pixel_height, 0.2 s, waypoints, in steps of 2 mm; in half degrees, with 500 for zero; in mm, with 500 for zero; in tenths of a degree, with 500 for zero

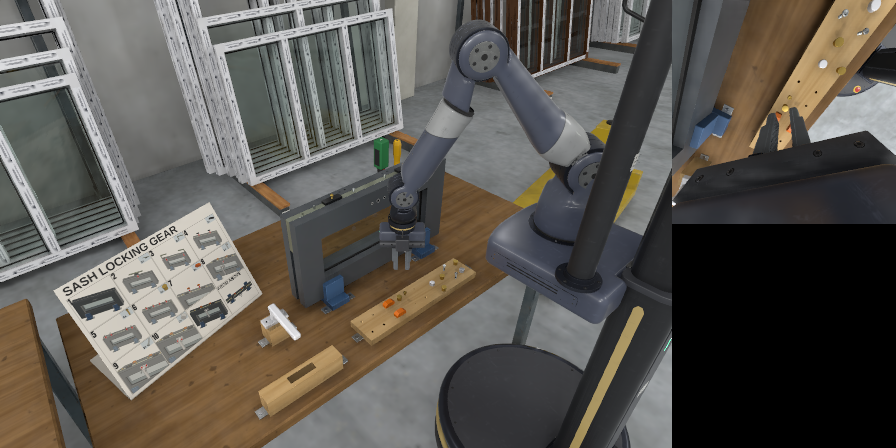R 129 764 895, 1 100 0, 99 -1 -10, 19. Base. Camera 1629, -3 57 82, 100 6 0

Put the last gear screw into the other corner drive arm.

R404282402500514501500
